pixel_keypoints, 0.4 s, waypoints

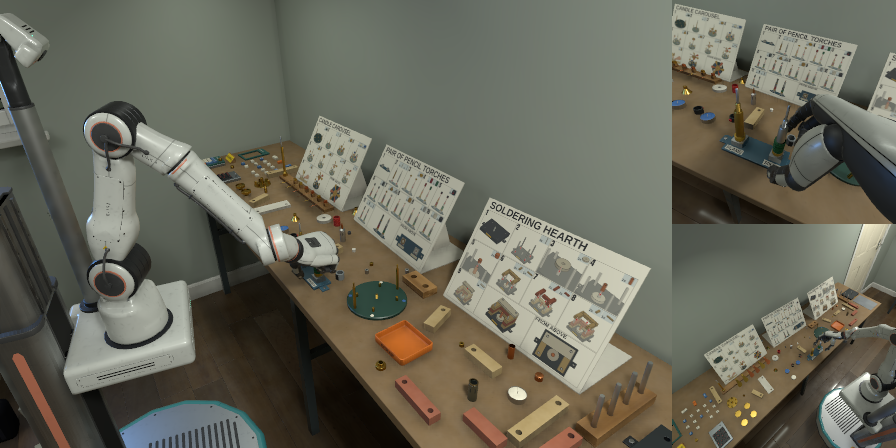R -67 124 1372, -5 58 82, 83 -44 36, 49, tips 21 24 177, 21 126 178, 9 62 103, -14 57 90, -31 56 82. Base. Camera 827, -7 -88 -48

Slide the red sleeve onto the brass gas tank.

R477529500467569501485554499t500499500i500492500m500500502r500500503l501499502 B500500500
